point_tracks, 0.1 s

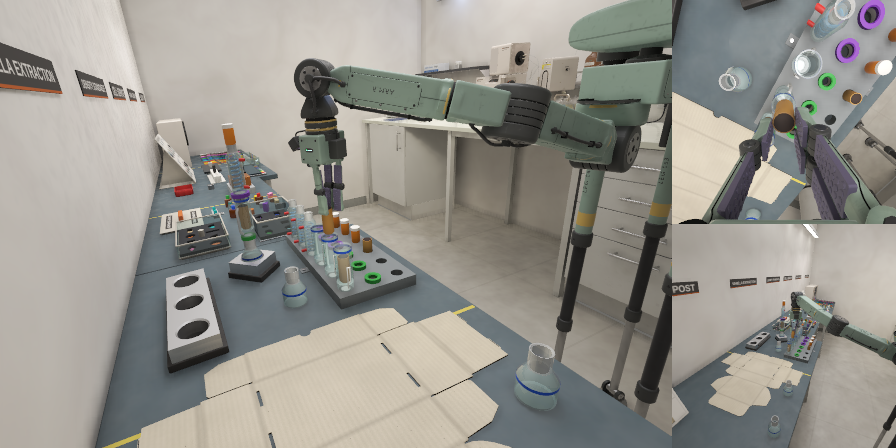R -16 -42 735, 8 93 36, 59 -33 73, 23. Base. Camera 1200, -8 -93 -36
0: (322.1, 145.8, 0.692)
1: (321.1, 206.1, 0.719)
2: (333.7, 200.1, 0.751)
base: (0.000, 0.000, 0.000)

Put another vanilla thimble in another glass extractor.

0: (322.9, 156.5, 0.698)
1: (322.3, 215.6, 0.726)
2: (333.9, 209.7, 0.756)
